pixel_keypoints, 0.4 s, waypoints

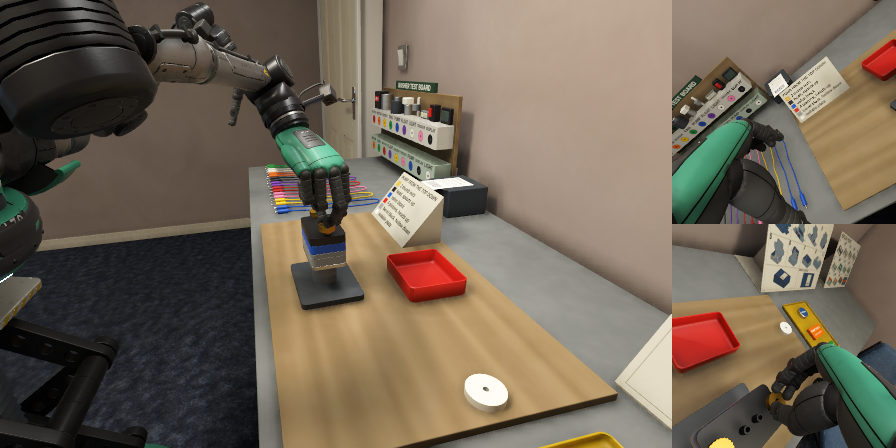R -13 -11 570, 5 92 39, 65 26 -71, 7, tips 15 35 124, 24 58 125, 6 57 124, -10 41 66, -21 39 60. L -167 -231 820, 3 92 39, -98 11 -19, 96, tips 15 12 123, 21 -106 124, 4 -106 125, -12 -107 122, -28 -104 102. Camera 1165, -3 -92 -39

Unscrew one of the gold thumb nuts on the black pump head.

R486379507480495493500495522t500501500i500500500m501501503r500500500l500500500 L417254499
